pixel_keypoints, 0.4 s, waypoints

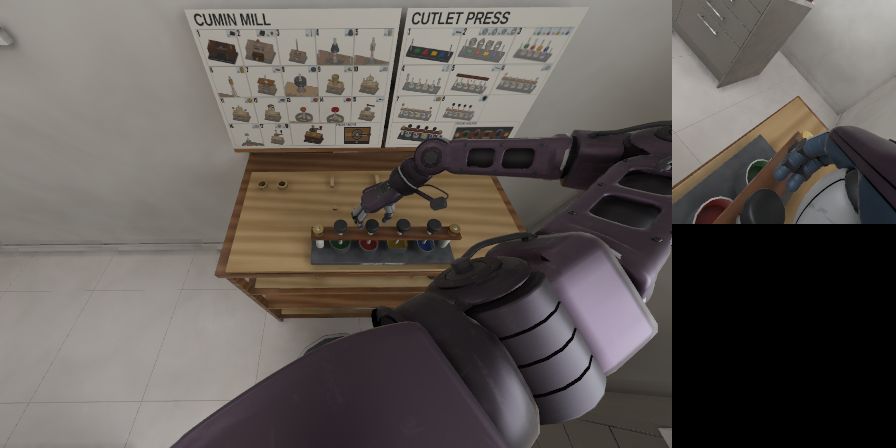R 90 -6 547, 0 54 84, -98 15 -9, 47, tips 12 9 104, 20 69 105, 5 69 105, -9 34 55, -18 33 48. Base. Head -30 57. Camera 610, 0 -54 -84

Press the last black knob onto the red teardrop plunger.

R567428361569483390536490387t500499500i500500500m500501500r500500501l500500500 B500500500 E499499
